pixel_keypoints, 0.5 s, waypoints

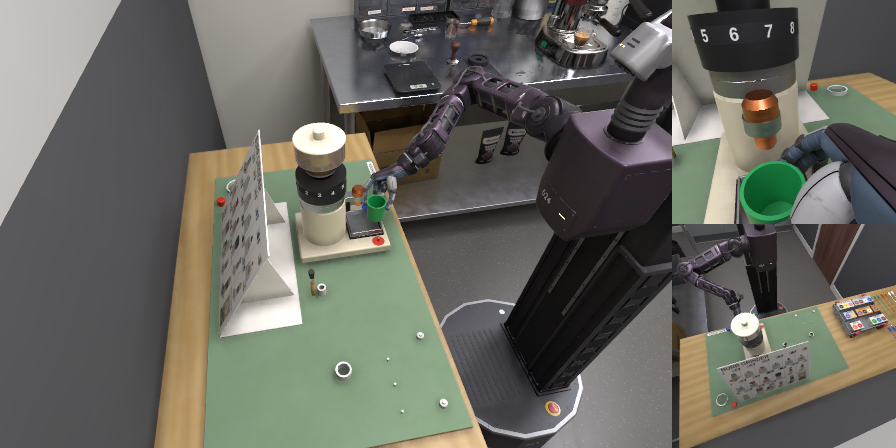R 108 -54 1085, -22 97 8, -94 -23 26, 45, tips 12 11 104, 20 68 105, 5 68 105, -8 36 47, -18 35 43. Base. Camera 1665, -2 -69 -73

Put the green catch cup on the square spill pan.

R545404498543473501526467497t502513498i499494499m500495499r500500500l500500500 B500500500
